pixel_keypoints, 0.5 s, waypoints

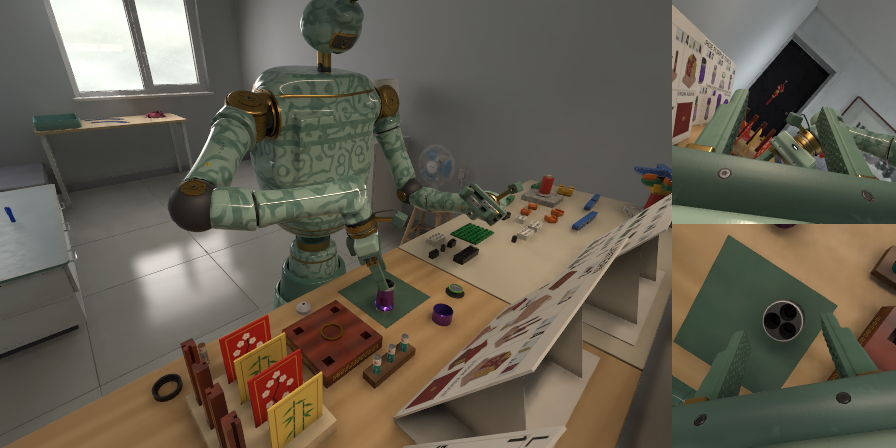R 105 118 736, 37 84 39, -8 45 -89, 64. L 325 -50 737, -54 0 -84, -57 -73 37, 62. Base. Camera 533, 1 -89 -45

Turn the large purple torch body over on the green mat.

R531530521548576517550609519 L646470500 B500500500
